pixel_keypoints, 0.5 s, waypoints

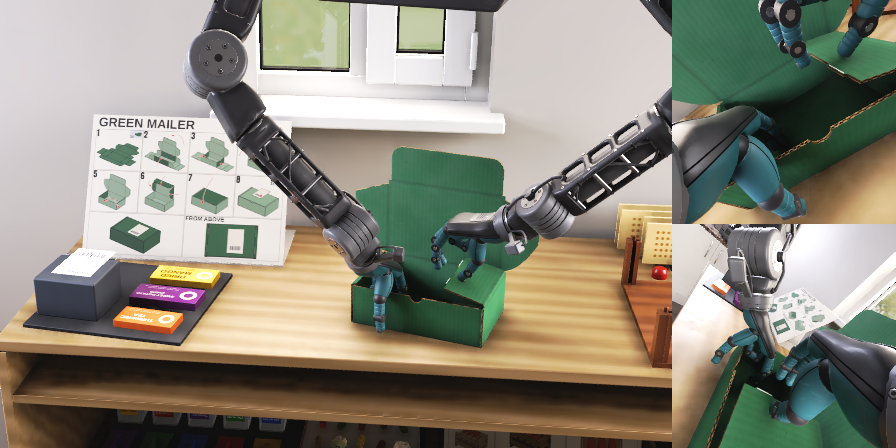R 205 77 1773, -22 75 62, -79 -51 34, 30, tips 15 25 124, 23 70 126, 6 70 125, -10 40 66. L 97 164 1819, 9 95 31, -39 32 -86, 73, tips 14 -2 124, 24 -91 126, 6 -90 125, -10 -40 66. Base. Camera 867, 1 -92 -38

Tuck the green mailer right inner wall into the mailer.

R683466485662554483649539480t501517496i500491498m500492497r500500497 L547549506542658501561628504t500500500i500500500m501488503r500500500 B500500500
